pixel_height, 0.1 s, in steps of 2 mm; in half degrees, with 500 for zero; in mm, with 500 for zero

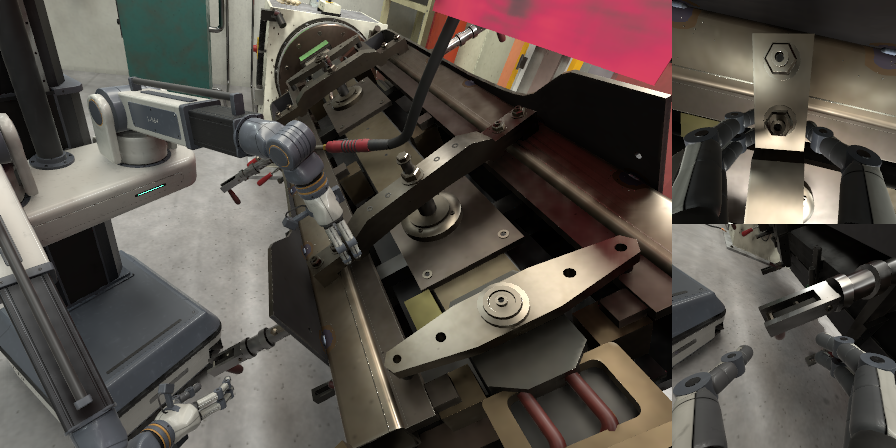R -158 815 451, 35 37 86, 86 -49 -14, 69, tips 0 -44 146, 12 42 146, -12 43 147. L 93 468 582, 53 85 1, -29 17 94, 42, tips 0 27 144, 12 -32 147, -12 -31 147. Camera 1273, 9 58 81, 99 -16 0

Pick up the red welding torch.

R201387239500500500503t500499500i500501500m500501500 L339238401511512503485t500475490i500526492m500526492
